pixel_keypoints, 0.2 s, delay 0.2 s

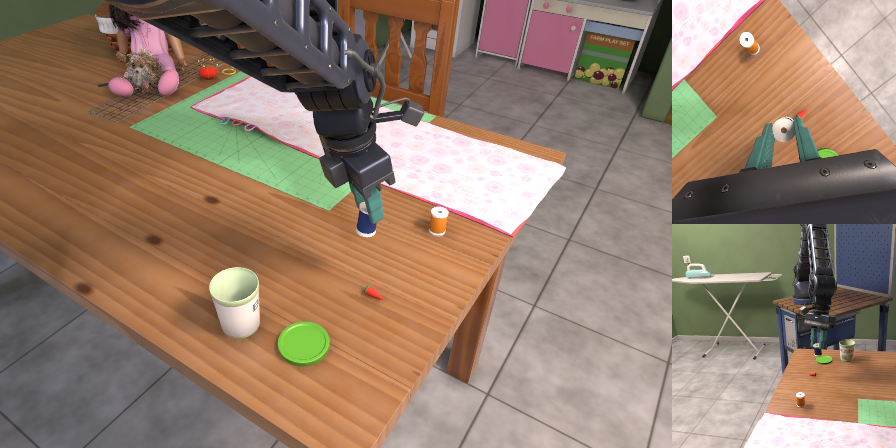R 48 -25 770, 23 66 72, 47 57 -67, 27. Camera 620, 0 -78 -63

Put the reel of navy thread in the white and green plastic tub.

R436403453456492452463520451
